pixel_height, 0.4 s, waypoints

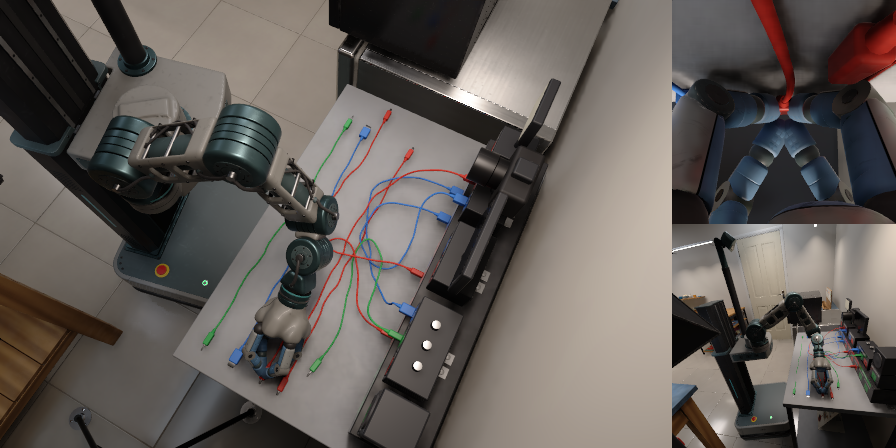R -123 1008 99, -34 59 -73, 46 -57 -68, 6, tips 0 -16 155, 16 0 156, 0 8 152, -8 0 152. Base. Camera 1035, 2 93 38, 100 -2 0

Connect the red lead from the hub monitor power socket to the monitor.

R263359117500494500494t500530478i456500460m500465467r535500467 B500500500
